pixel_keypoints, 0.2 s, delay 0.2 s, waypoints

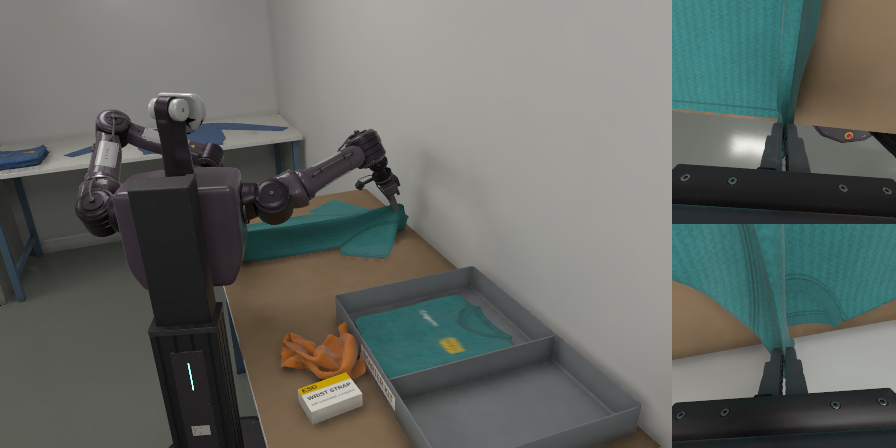R 211 -65 1948, 36 73 58, -31 -49 81, 3. L -367 36 1788, 3 90 44, 31 41 -86, 3. Base. Camera 1645, -5 -91 -40

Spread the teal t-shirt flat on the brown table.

R543414510553454512552452507 L381443513386495513385492508 B500500500
